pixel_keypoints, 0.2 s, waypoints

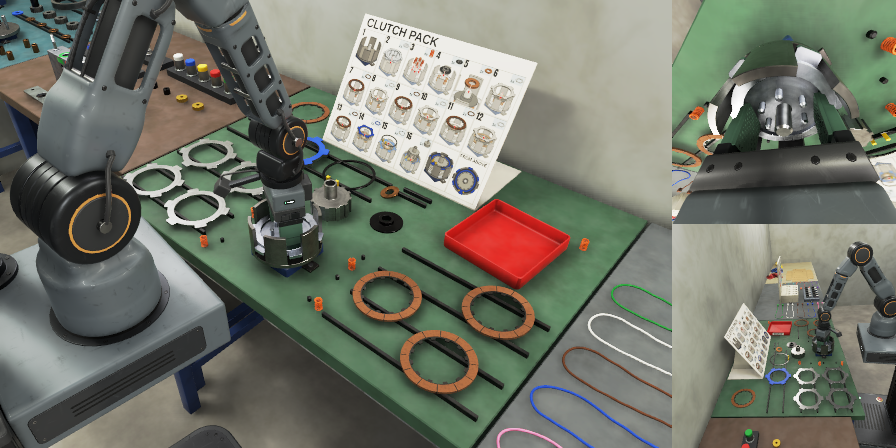R -89 4 1029, 1 78 62, -31 -59 75, 67. Base. Camera 703, -1 -78 -62

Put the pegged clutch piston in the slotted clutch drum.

R445424505455532503444485507 B499500500
